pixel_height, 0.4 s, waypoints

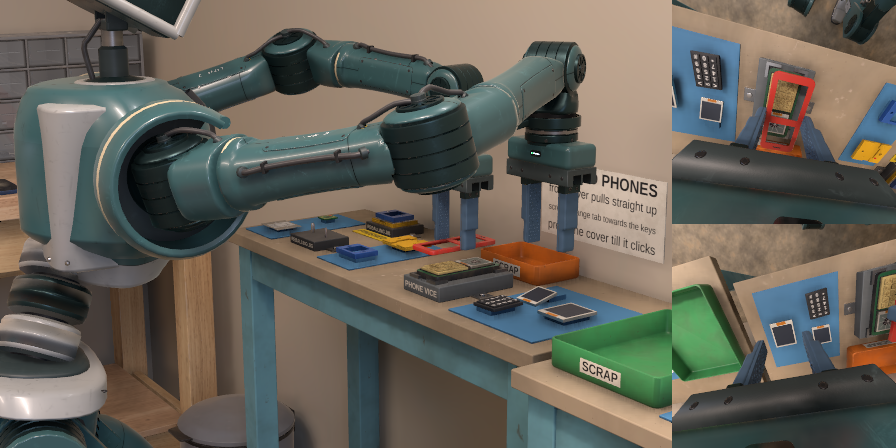R 256 327 1348, -1 100 0, -52 0 85, 50. L 159 367 1522, 0 100 0, -52 0 85, 49. Base. Camera 440, 0 22 98, 100 2 0

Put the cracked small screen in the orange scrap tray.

R486234082500500500500 L390217075500500499493
